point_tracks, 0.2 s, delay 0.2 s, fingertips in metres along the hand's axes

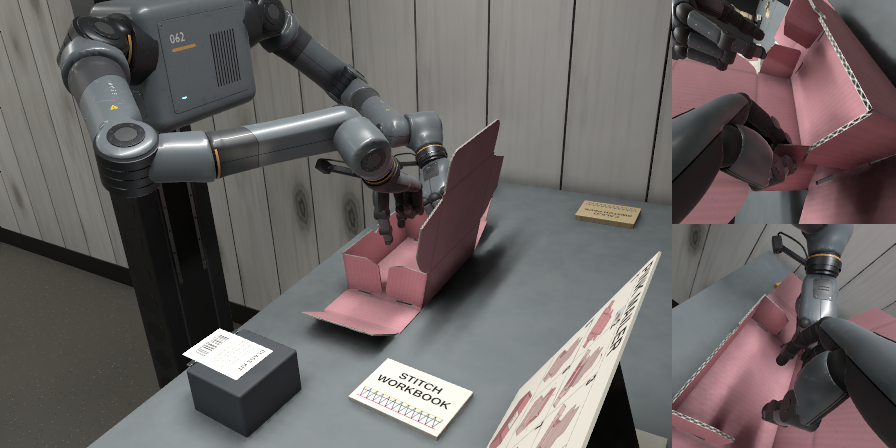R 113 8 1152, 13 90 42, 56 -41 72, 30, tips 17 15 124, 26 79 125, 6 44 75, -13 40 67. L 230 8 1265, 48 86 14, 31 -33 89, 0, tips 18 -41 122, 24 -55 124, 6 -56 124, -13 -54 121. Base. Camera 627, -8 -90 -43
0: (390.5, 166.4, 1.102)
1: (389.5, 233.3, 1.134)
2: (402.9, 221.9, 1.170)
3 thumb: (0.017, 0.015, 0.124)
4 index: (0.026, 0.079, 0.125)
5 middle: (0.006, 0.044, 0.075)
6 ring: (-0.013, 0.040, 0.067)
10: (421.4, 174.9, 1.248)
11: (449.8, 225.2, 1.274)
12: (448.2, 228.4, 1.256)
13 thumb: (0.018, -0.041, 0.122)
14 index: (0.024, -0.055, 0.124)
15 middle: (0.006, -0.056, 0.124)
16 ring: (-0.013, -0.054, 0.121)
base: (0.000, 0.000, 0.000)

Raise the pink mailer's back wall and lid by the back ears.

0: (363.6, 157.8, 1.065)
1: (369.4, 230.0, 1.083)
2: (393.2, 213.3, 1.126)
3 thumb: (0.017, 0.002, 0.124)
4 index: (0.027, 0.091, 0.125)
10: (422.3, 177.2, 1.250)
11: (450.1, 227.4, 1.278)
12: (448.6, 230.9, 1.260)
13 thumb: (0.023, -0.054, 0.117)
14 index: (0.023, -0.045, 0.120)
15 middle: (0.006, -0.054, 0.123)
16 ring: (-0.013, -0.051, 0.119)
